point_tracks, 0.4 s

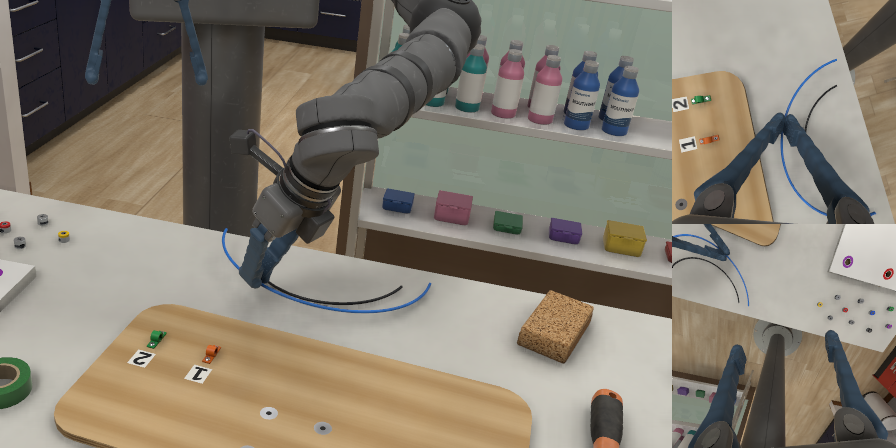R -250 -199 1021, -9 87 48, -97 3 -23, 124. L -102 62 981, -42 64 65, 61 -34 72, 0. Camera 583, 9 -87 -48
0: (143.5, -20.0, 0.963)
1: (201.5, 73.6, 1.037)
2: (89.6, 72.0, 1.004)
10: (290.3, 210.3, 0.903)
11: (259.9, 268.4, 0.989)
12: (249.2, 274.4, 0.974)

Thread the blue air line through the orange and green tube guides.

0: (143.5, -20.0, 0.963)
1: (201.5, 73.6, 1.037)
2: (89.5, 71.9, 1.004)
10: (313.0, 206.9, 0.897)
11: (273.5, 269.8, 0.973)
12: (265.9, 277.1, 0.956)
